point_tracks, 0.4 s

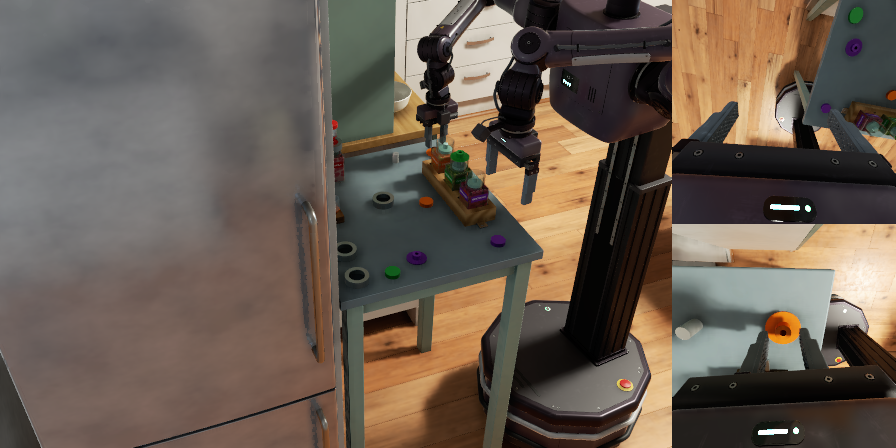R 290 -240 2201, 3 80 60, 91 -28 32, 37. L 347 -83 1522, 3 80 60, -42 -54 73, 110. Base. Camera 2058, -3 -80 -60
0: (436.6, 103.5, 2.129)
1: (426.2, 142.8, 2.192)
2: (443.0, 138.0, 2.210)
10: (514.1, 129.9, 1.449)
11: (488.9, 166.3, 1.569)
12: (527.2, 198.4, 1.474)
base: (0.000, 0.000, 0.000)

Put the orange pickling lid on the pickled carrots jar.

0: (436.4, 107.1, 2.134)
1: (426.0, 146.2, 2.197)
2: (442.8, 141.4, 2.215)
10: (514.2, 129.9, 1.449)
11: (489.1, 166.2, 1.569)
12: (527.3, 198.4, 1.474)
